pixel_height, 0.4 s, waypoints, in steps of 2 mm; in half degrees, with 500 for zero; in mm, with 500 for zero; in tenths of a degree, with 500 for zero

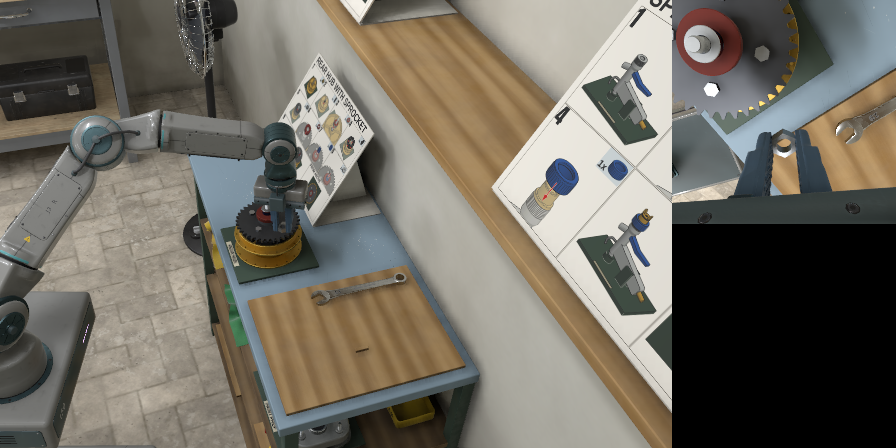R -77 1076 1214, 2 100 0, 99 -2 -17, 18. Base. Camera 2067, 3 66 75, 100 -4 0

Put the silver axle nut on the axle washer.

R268194509500466500482 B500500500
